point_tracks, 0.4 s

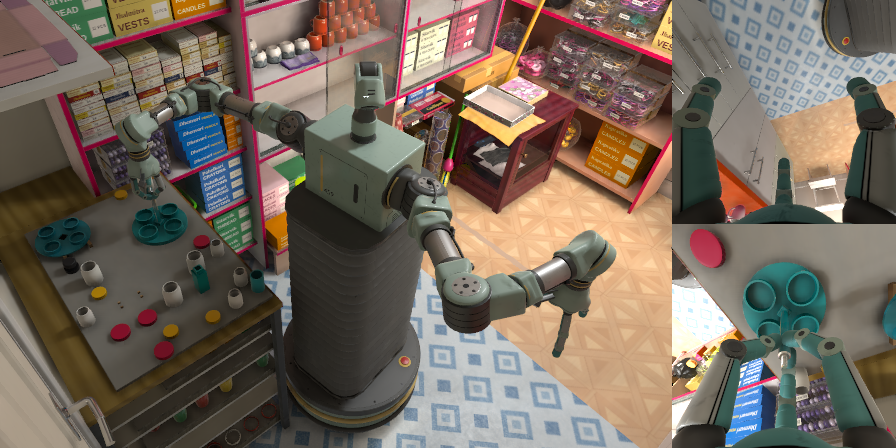R -571 -92 1661, -3 71 70, -96 -22 19, 7, tips 0 -10 145, 10 0 144, -7 12 145. L 506 227 1248, -2 71 70, -76 -47 45, 142, tips 0 82 147, 71 -41 147, -71 -41 147. Base. Camera 1270, 3 -71 -70
0: (141.6, 162.8, 1.577)
1: (154.3, 194.3, 1.659)
2: (146.6, 192.4, 1.664)
3: (0.000, -0.010, 0.145)
4: (0.010, 0.000, 0.144)
5: (-0.007, 0.012, 0.145)
10: (569.7, 288.6, 1.164)
11: (520.8, 301.9, 1.285)
12: (586.2, 340.7, 1.212)
13: (0.000, 0.082, 0.147)
14: (0.071, -0.041, 0.147)
15: (-0.071, -0.041, 0.147)
base: (0.000, 0.000, 0.000)

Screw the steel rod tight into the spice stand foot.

0: (141.5, 162.9, 1.577)
1: (154.9, 194.6, 1.658)
2: (145.9, 192.3, 1.664)
3: (0.001, 0.007, 0.135)
4: (-0.014, 0.008, 0.133)
5: (0.005, -0.018, 0.129)
10: (569.8, 288.4, 1.164)
11: (520.9, 301.7, 1.285)
12: (586.3, 340.6, 1.212)
